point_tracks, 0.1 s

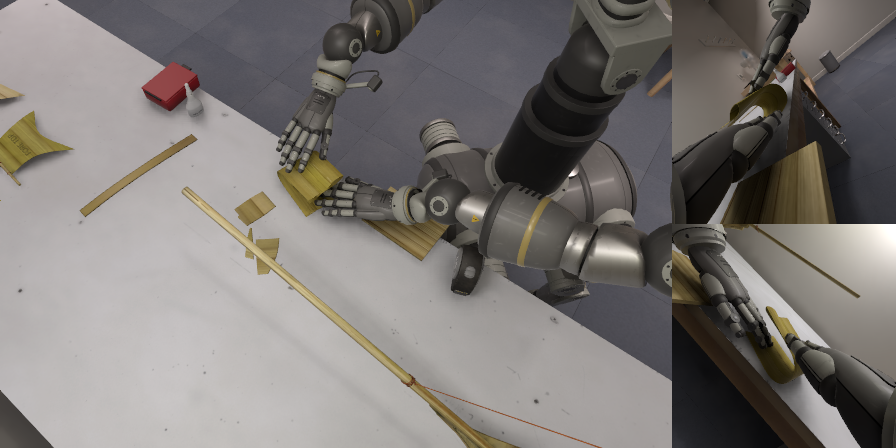R -40 -140 890, -12 67 74, -43 63 -64, 25, tips 48 87 62, 23 121 81, 3 129 85, -15 122 82, -33 103 71. L 44 -19 871, -29 38 88, 90 43 11, 25, tips 47 -87 63, 23 -120 82, 4 -129 85, -15 -122 83, -34 -103 72. Camera 1466, 1 -49 -87
0: (320.7, 97.7, 0.801)
1: (319.9, 145.1, 0.904)
2: (309.2, 157.3, 0.875)
3: (0.048, 0.087, 0.062)
4: (0.023, 0.121, 0.081)
5: (0.003, 0.129, 0.085)
6: (-0.015, 0.122, 0.082)
7: (-0.033, 0.103, 0.071)
10: (381.9, 184.0, 0.766)
11: (368.6, 217.9, 0.874)
12: (347.5, 207.8, 0.869)
13: (0.047, -0.087, 0.063)
14: (0.023, -0.120, 0.082)
15: (0.004, -0.129, 0.085)
16: (-0.015, -0.122, 0.083)
17: (-0.034, -0.103, 0.072)

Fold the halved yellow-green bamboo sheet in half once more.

0: (319.7, 107.7, 0.819)
1: (319.1, 152.1, 0.922)
2: (312.2, 161.1, 0.904)
3: (0.049, 0.086, 0.063)
4: (0.021, 0.110, 0.092)
5: (0.005, 0.122, 0.092)
6: (-0.015, 0.121, 0.082)
10: (380.5, 186.1, 0.776)
11: (367.6, 218.8, 0.883)
12: (353.2, 212.4, 0.881)
14: (0.024, -0.119, 0.084)
15: (0.008, -0.105, 0.104)
16: (-0.016, -0.121, 0.082)
